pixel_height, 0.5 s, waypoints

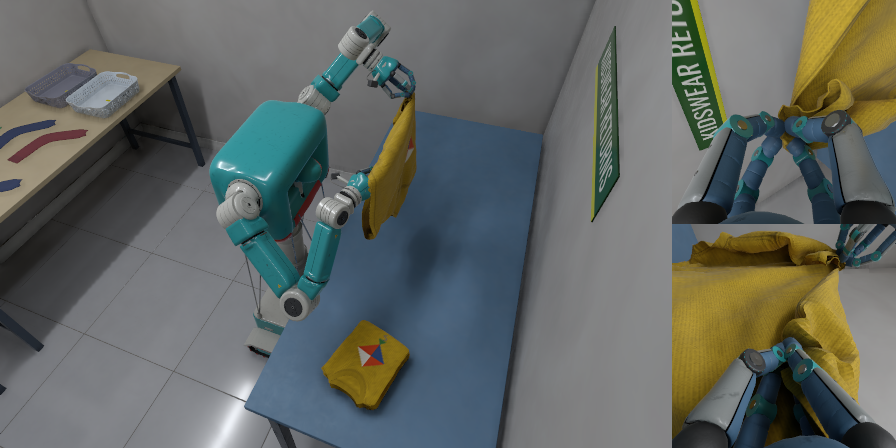R 100 843 949, 66 -4 75, 52 -69 -50, 0, tips 0 -2 124, 6 0 128, 0 10 129, -6 0 128. L 190 720 1145, 76 57 -31, -64 59 -50, 5, tips 0 10 119, 6 0 119, 0 -9 119, -7 0 119. Base. Camera 1383, -3 75 66, 100 4 0

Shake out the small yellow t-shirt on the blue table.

R382170541496501501500t500530473i448500448m500445447r551500448 L409092659500500500495t500479484i471500473m500530474r530500471 B500500500
